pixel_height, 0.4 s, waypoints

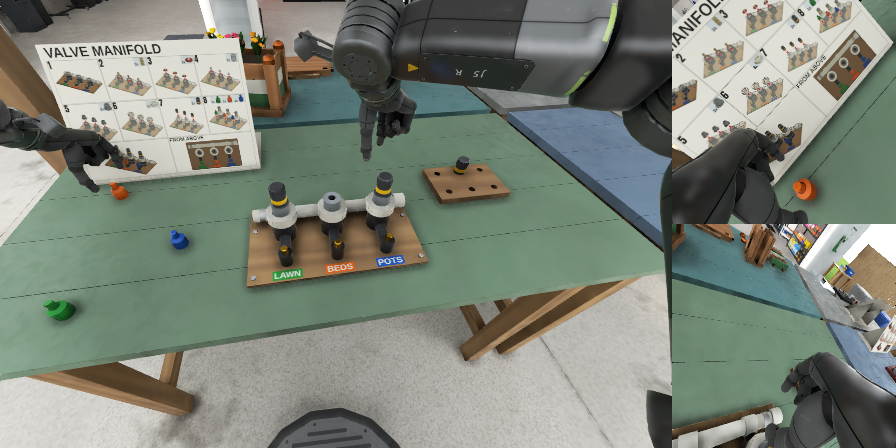R 77 276 442, -1 100 0, 51 0 86, 27, tips 15 18 124, 15 76 125, 6 43 74, -10 40 66, -21 39 59. L -513 378 476, 0 100 0, -10 0 -99, 45, tips 16 -6 125, 15 -88 125, 7 -43 74, -10 -40 66, -21 -40 59. Base. Head -6 41. Camera 442, 1 75 66, 100 -1 0

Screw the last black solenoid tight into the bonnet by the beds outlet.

R435145124501483500501t500500500i500500500m500500500r500500500l501500499 L105174064500500500499t500501500i500500500m500500500r500500500l500500499 B500500500
